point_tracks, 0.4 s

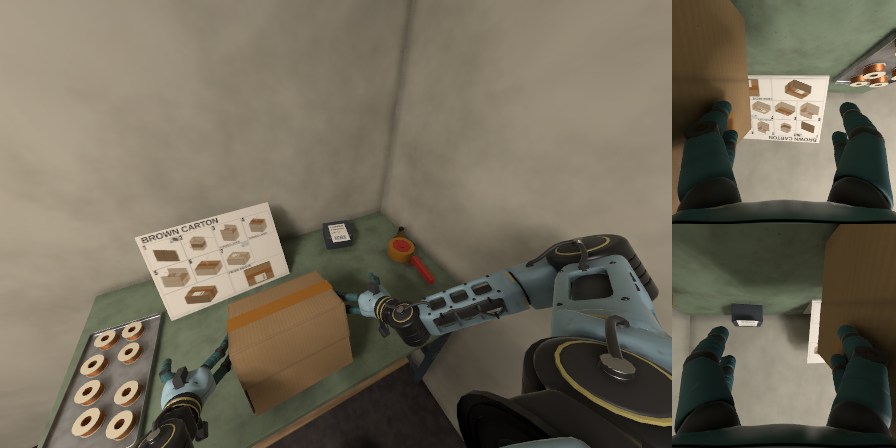R 56 194 672, -44 -5 90, -86 29 -41, 112, tips 18 -66 131, 19 64 131, -19 64 132, -19 -66 131. L -310 309 526, -32 -9 94, -92 27 -29, 112, tips 19 66 131, 19 -63 132, -19 -63 132, -19 66 131. Base. Head -27 38. Camera 744, 0 -78 -62
0: (379.0, 304.2, 0.564)
1: (371.9, 280.2, 0.699)
2: (334.6, 298.5, 0.645)
3: (0.018, -0.066, 0.131)
4: (0.019, 0.064, 0.131)
5: (-0.019, 0.064, 0.132)
6: (-0.019, -0.066, 0.131)
10: (185.1, 400.0, 0.413)
11: (168.4, 370.3, 0.508)
12: (230.6, 345.1, 0.545)
13: (0.019, 0.066, 0.131)
14: (0.019, -0.063, 0.132)
15: (-0.019, -0.063, 0.132)
16: (-0.019, 0.066, 0.131)
base: (0.000, 0.000, 0.000)
head: (-0.477, 0.672)

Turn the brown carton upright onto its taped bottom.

0: (362.6, 287.2, 0.557)
1: (360.6, 280.4, 0.692)
2: (322.9, 299.3, 0.632)
4: (0.019, 0.082, 0.122)
5: (-0.019, 0.082, 0.123)
10: (162.7, 386.7, 0.396)
11: (155.3, 379.7, 0.489)
12: (219.7, 349.1, 0.529)
13: (0.018, 0.066, 0.131)
14: (0.019, -0.083, 0.123)
15: (-0.019, -0.082, 0.122)
head: (-0.478, 0.673)
